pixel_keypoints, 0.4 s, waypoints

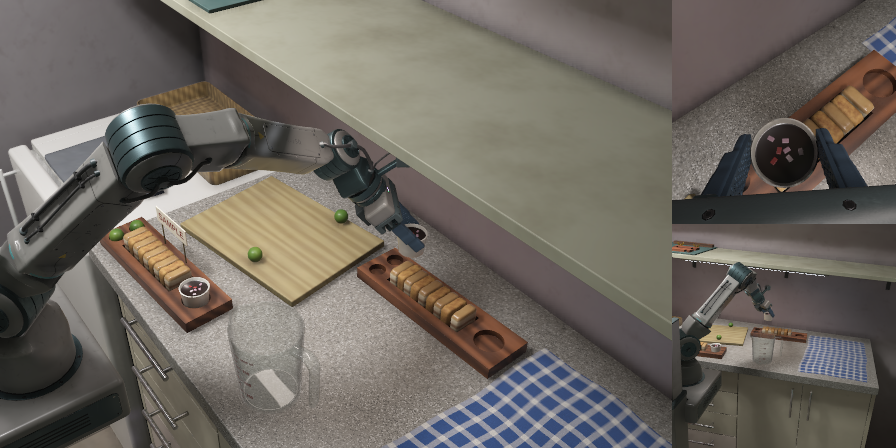R 140 17 1376, 65 59 48, 6 59 -81, 55. Base. Camera 979, 0 -80 -60

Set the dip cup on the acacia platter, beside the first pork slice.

R596540437629577445642616447 B500500500
